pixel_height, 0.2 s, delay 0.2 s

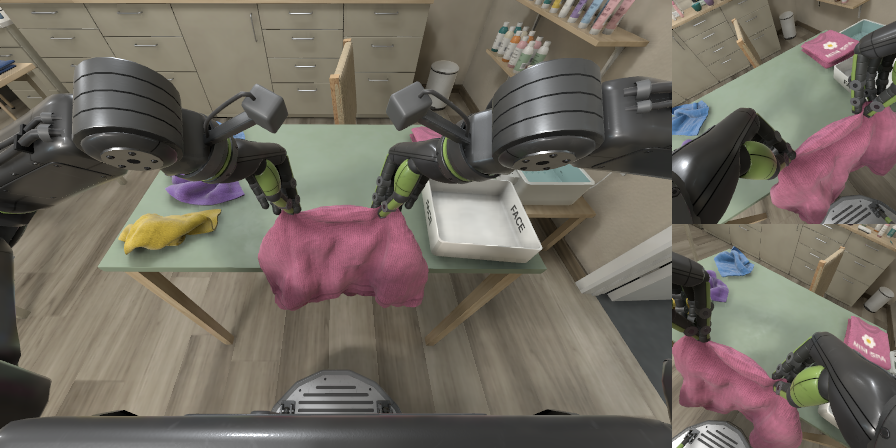R 72 294 265, -32 94 -12, -12 9 99, 0, tips 14 39 125, 22 51 126, 4 51 126, -13 47 121, -28 49 110. L -69 295 264, 31 94 -13, -15 -9 -98, 0, tips 12 -47 123, 21 -47 125, 1 -52 128, -12 -47 122, -28 -49 110. Base. Head 0 52. Camera 521, 0 79 62, 100 0 0

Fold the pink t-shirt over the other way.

R377192205500500499500t502518493i498488495m501494497r500501500l500500500 L296193204499499500501t507472485i497517491m505514493r500499500l500500500 B500500500
